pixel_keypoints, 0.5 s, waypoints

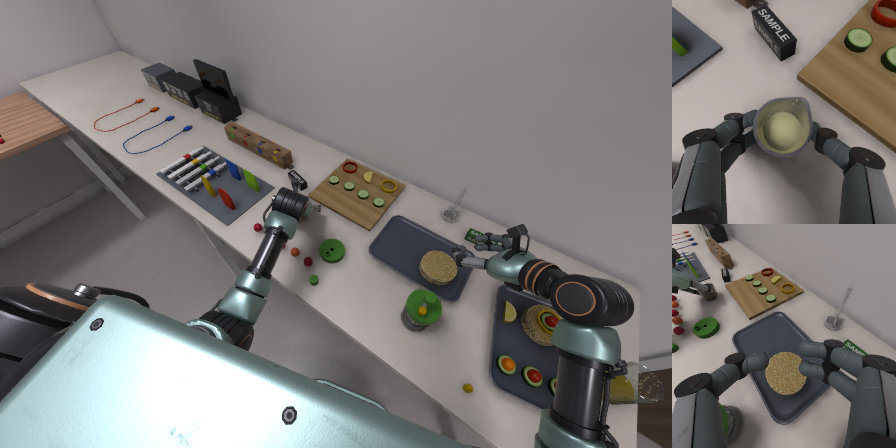R 300 48 590, -28 -27 92, 94 -27 21, 29, tips 0 -24 130, 12 22 131, -12 22 131. L -114 -47 849, -3 -1 100, 100 -3 3, 48, tips 0 33 146, 12 -33 147, -12 -33 147. Base. Head 20 53. Camera 684, 0 -60 -80

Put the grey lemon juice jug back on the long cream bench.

R678563500622533501637526499t500500500i500500500m500500500 L460474500476477500452477500t500507500i500493500m500494500 B500500500 E500500
